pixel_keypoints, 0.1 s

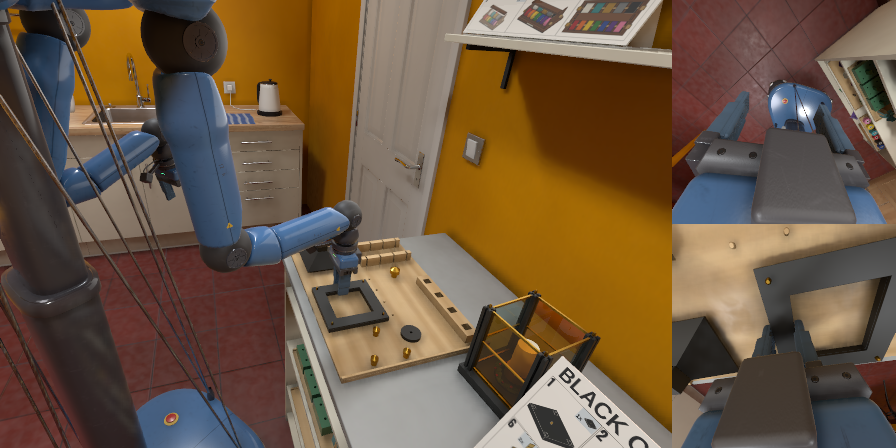R 14 173 1025, -6 87 48, 31 48 -82, 30. L -478 -75 1143, 4 78 63, 86 29 -42, 94. Base. Camera 671, 6 -87 -48

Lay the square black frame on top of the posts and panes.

R510525488505577477508584501 L333412500 B500500500
